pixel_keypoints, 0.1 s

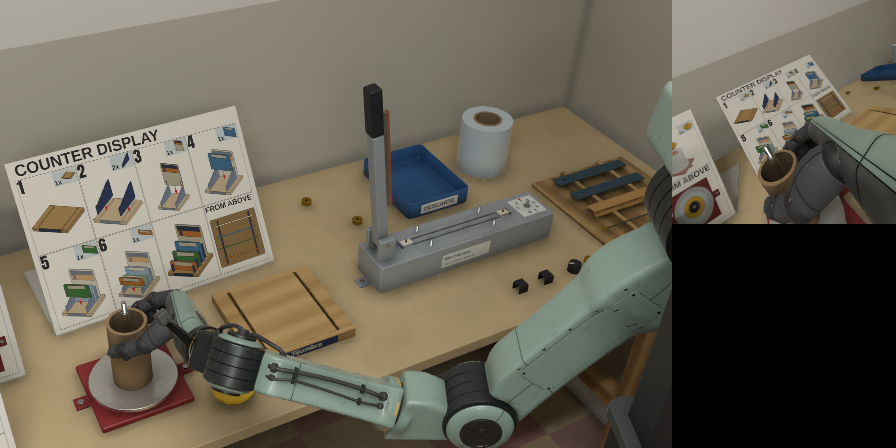R -320 167 1395, -86 29 42, 18 -58 79, 55, tips 20 17 149, 27 90 150, 5 92 150, -16 89 146. Camera 1101, 4 -80 -60

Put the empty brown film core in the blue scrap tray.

R354626496286674501299636492t502531494i500484497m500492498r500495499
